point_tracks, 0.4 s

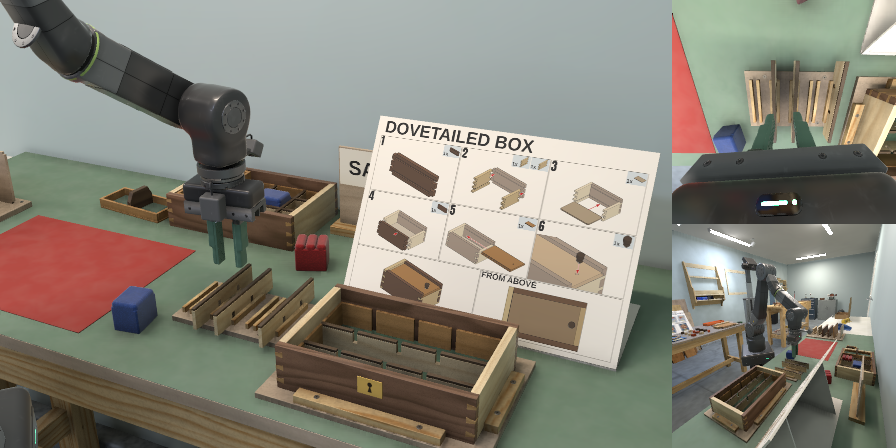R -159 49 1249, 3 91 42, 93 12 -34, 26. Base. Camera 1504, -2 -91 -42
0: (221.9, 181.2, 1.198)
1: (215.4, 253.2, 1.257)
2: (242.7, 257.4, 1.241)
base: (0.000, 0.000, 0.000)

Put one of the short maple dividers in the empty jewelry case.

0: (214.8, 191.7, 1.218)
1: (208.7, 261.5, 1.278)
2: (234.0, 267.2, 1.259)
